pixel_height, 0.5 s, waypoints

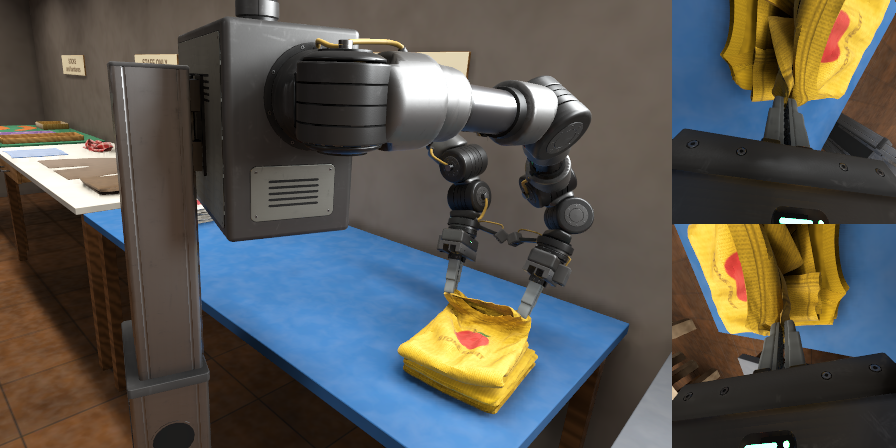R 391 420 814, -38 88 -27, 56 46 69, 4. L 270 420 914, -19 88 -43, -57 -45 -69, 3. Base. Camera 544, 1 30 95, 100 -5 0

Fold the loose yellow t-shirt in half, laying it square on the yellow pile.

R521318105500500500502 L448294104500500500497 B500500500
